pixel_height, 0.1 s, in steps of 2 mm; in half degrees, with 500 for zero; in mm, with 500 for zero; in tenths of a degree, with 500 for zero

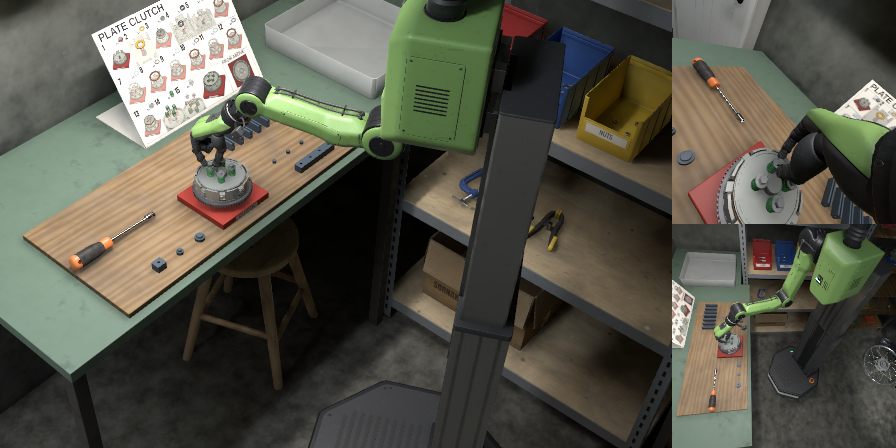R -233 1341 1605, 0 100 0, -95 0 32, 2, tips 10 35 124, 17 59 126, 7 45 76, -10 40 68. Base. Camera 2317, 3 69 73, 100 -4 0

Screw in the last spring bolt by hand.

R209162487500500500499t505498500i498502500m500500500r500500499 B500500500
